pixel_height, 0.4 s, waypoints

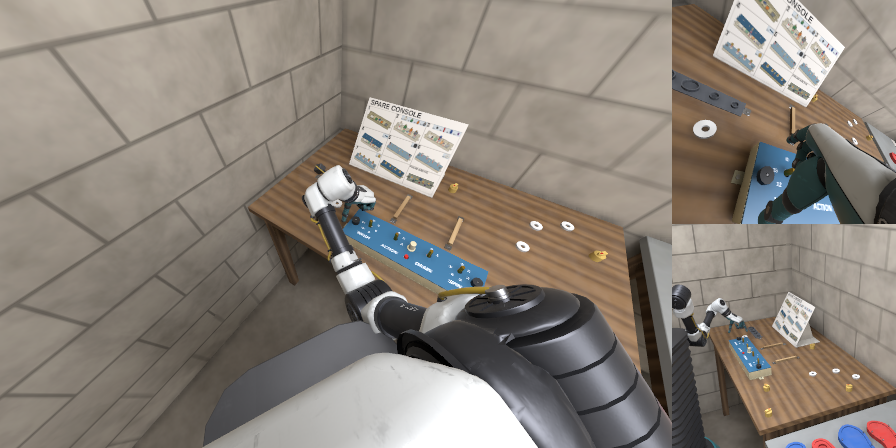R 73 584 510, 0 100 0, 78 0 63, 71, tips 15 -12 123, 16 106 124, 6 43 77, -10 40 66, -22 39 59. Base. Head -25 52. Camera 704, 0 79 61, 100 0 0

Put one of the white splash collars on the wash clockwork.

R355206131500492500479t500516500i499487502m500500498r500500500l500500500 B500500500 E501500
